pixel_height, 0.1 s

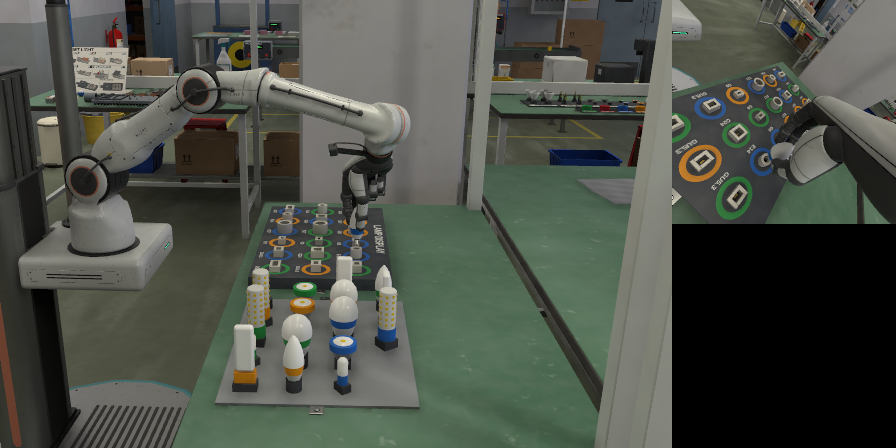R 58 542 1630, 0 100 0, -24 0 97, 27, tips 21 41 177, 33 90 178, 9 89 178, -14 61 79, -31 60 72. Base. Camera 662, 0 32 95, 100 -1 0

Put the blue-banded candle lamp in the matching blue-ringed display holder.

R356221115501500501485t500514497i499494498m500493497r500500500l501500500 B500500500
